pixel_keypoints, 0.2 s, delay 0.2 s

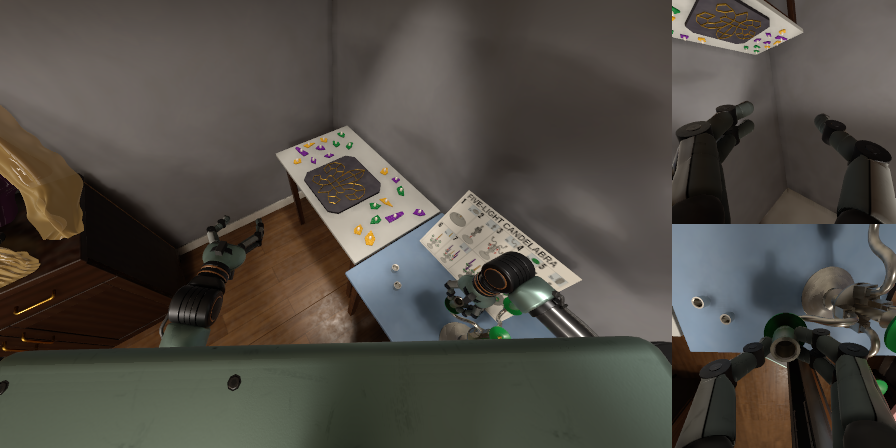R 360 232 667, 0 56 83, 61 66 -44, 20, tips 0 -19 145, 12 19 146, -12 17 145. L -252 -2 602, 6 -68 73, -98 -18 -9, 68, tips 0 43 146, 12 -41 147, -12 -42 147. Base. Camera 1683, 0 -54 -84

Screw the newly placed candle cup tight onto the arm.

R640595500612605501627624498t500496500i500504500m500504500 L387550500387493499423502500t500500500i500500500m500500500 B500500500
